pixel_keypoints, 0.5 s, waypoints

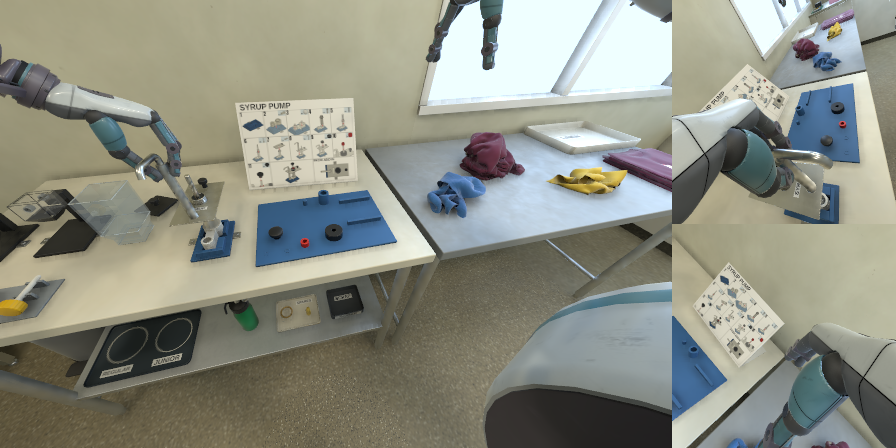R 279 -380 508, 0 73 68, -54 -57 62, 119, tips 21 -14 152, 30 130 154, 6 130 155. L -361 -112 464, 12 74 66, -69 54 -48, 7, tips 21 -45 153, 35 -75 155, 8 -69 153. Base. Camera 478, 0 -73 -68

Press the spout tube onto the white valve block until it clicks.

R644139500t500500500 L309370598338453585347447577t504484495i497513496m500504498 B500500500
